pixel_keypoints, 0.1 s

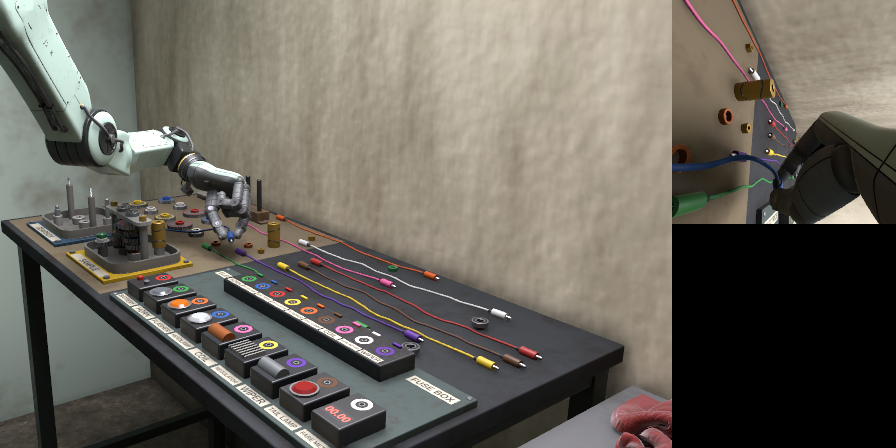R -219 16 1466, 11 86 -50, 99 -15 -4, 0, tips 18 42 148, 22 70 150, 8 53 80, -13 50 72. Base. Camera 476, 2 -96 -27

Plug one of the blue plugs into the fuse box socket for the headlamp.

R401426493400504502407502501t500504499i501495499m500500500r500501500 B500500500
